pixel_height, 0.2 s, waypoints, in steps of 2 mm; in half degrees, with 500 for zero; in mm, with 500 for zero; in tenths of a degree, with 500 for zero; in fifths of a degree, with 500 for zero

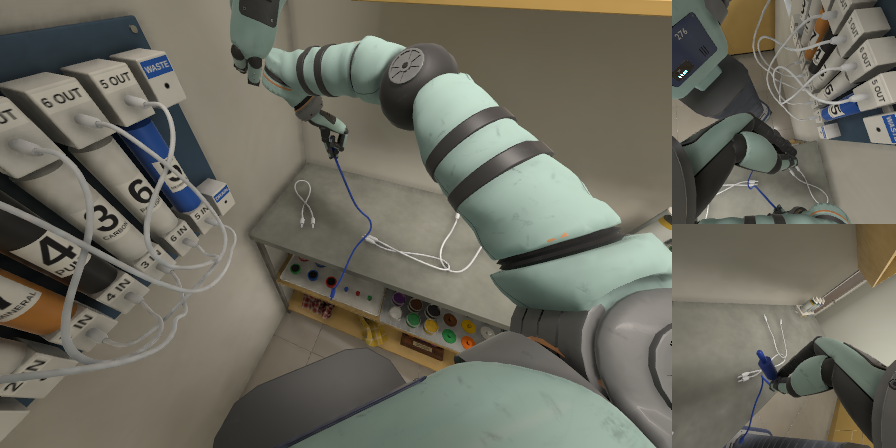R -4 319 508, -1 100 -4, 100 1 -3, 0, tips 13 34 105, 14 45 106, 6 38 52. L -116 86 354, -38 61 70, 11 -72 69, 0, tips 12 -35 105, 18 -45 106, 4 -43 106. Base. Head -20 48. Camera 1492, 0 76 65, 100 -1 0

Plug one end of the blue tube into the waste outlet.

R331153586500500499500t501515495i503484494m500500500 L243062702500500500500t501489496i499509497m500504498 B500500500 E501500
